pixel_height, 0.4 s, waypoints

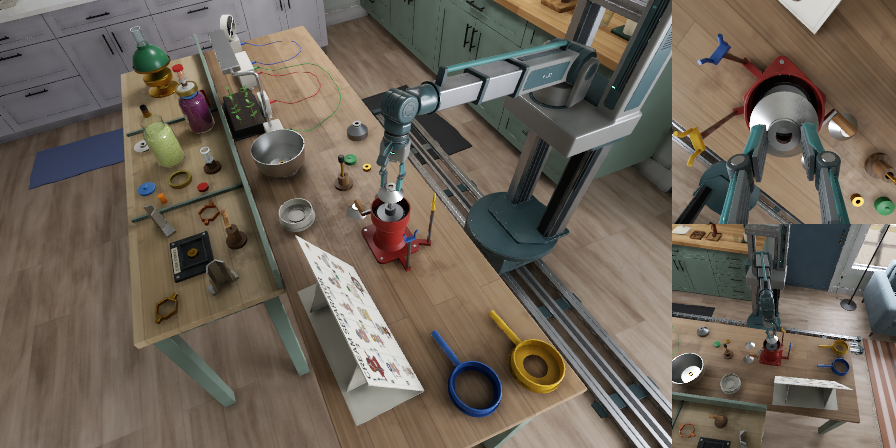R 82 806 799, -9 98 -20, -92 0 40, 31. Camera 1071, -7 77 63, 100 9 0

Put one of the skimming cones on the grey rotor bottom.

R390193223500500500470
